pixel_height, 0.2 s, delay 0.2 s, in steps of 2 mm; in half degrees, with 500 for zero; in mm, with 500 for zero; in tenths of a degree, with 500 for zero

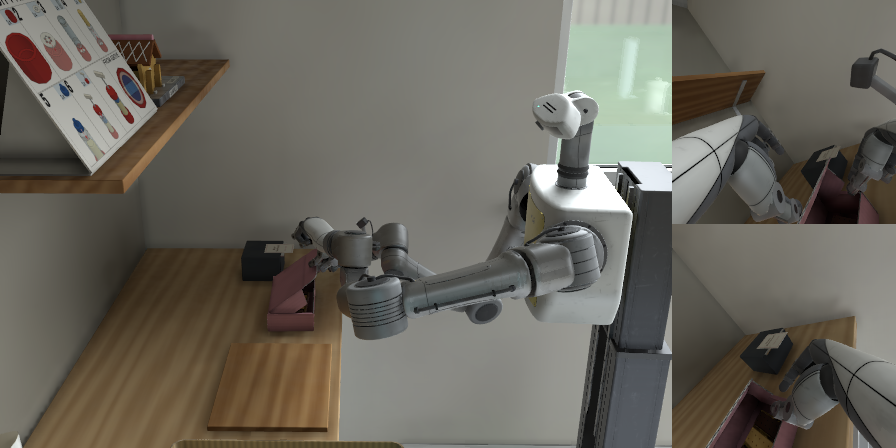R -59 871 1847, -83 48 -28, -23 15 96, 7, tips 16 34 135, 16 68 135, 7 47 80, -11 43 71. L -79 768 1749, -40 74 54, 45 67 -59, 46, tips 12 -8 134, 16 -94 135, 7 -47 80, -10 -44 71. Base. Camera 1784, 0 37 93, 100 1 0

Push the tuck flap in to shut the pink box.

R320245478528475474501t500500500i499500500m500500500r500500499 L306247508500500500501t500500500i500500500m500500500r500500500 B500500500
